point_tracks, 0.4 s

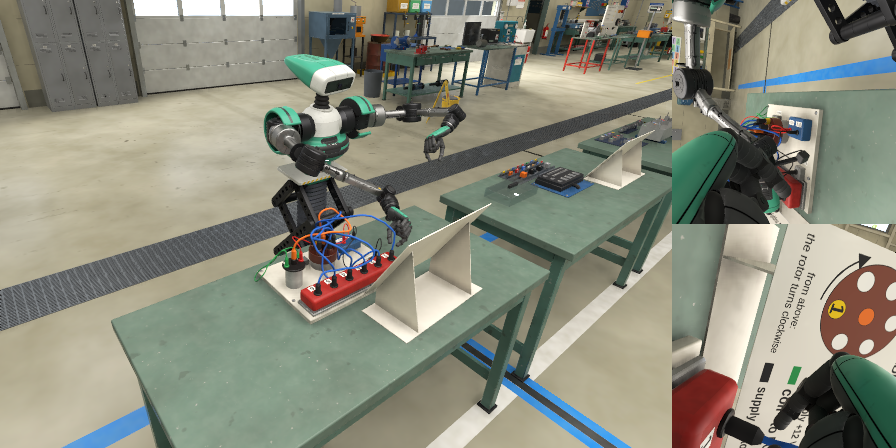R 210 67 1527, -41 74 -53, 90 25 -35, 5, tips 13 33 123, 16 61 125, 6 45 63, -11 43 56, -22 42 51. L 419 -279 1804, 3 100 -10, 99 -1 11, 16, tips 15 -25 124, 15 -69 125, 6 -43 74, -10 -40 66, -21 -39 59. Base. Camera 917, 4 -88 -48
0: (404.4, 217.1, 1.590)
1: (390.2, 240.6, 1.531)
2: (396.8, 242.4, 1.522)
3: (0.013, 0.033, 0.123)
4: (0.016, 0.061, 0.125)
5: (0.006, 0.045, 0.063)
6: (-0.011, 0.043, 0.056)
7: (-0.022, 0.042, 0.051)
10: (432.2, 129.9, 1.815)
11: (437.6, 157.4, 1.806)
12: (429.5, 157.4, 1.802)
13: (0.015, -0.025, 0.124)
14: (0.015, -0.069, 0.125)
15: (0.006, -0.043, 0.074)
16: (-0.010, -0.040, 0.066)
17: (-0.021, -0.039, 0.059)
base: (0.000, 0.000, 0.000)

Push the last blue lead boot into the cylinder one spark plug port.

0: (409.2, 190.1, 1.562)
1: (393.2, 212.5, 1.505)
2: (402.5, 215.1, 1.493)
3: (0.015, 0.027, 0.124)
4: (0.016, 0.068, 0.125)
5: (0.007, 0.045, 0.068)
6: (-0.009, 0.039, 0.062)
7: (-0.021, 0.039, 0.057)
10: (432.1, 129.9, 1.816)
11: (437.5, 157.4, 1.806)
12: (429.4, 157.4, 1.802)
14: (0.015, -0.068, 0.125)
15: (0.006, -0.044, 0.074)
17: (-0.021, -0.040, 0.059)
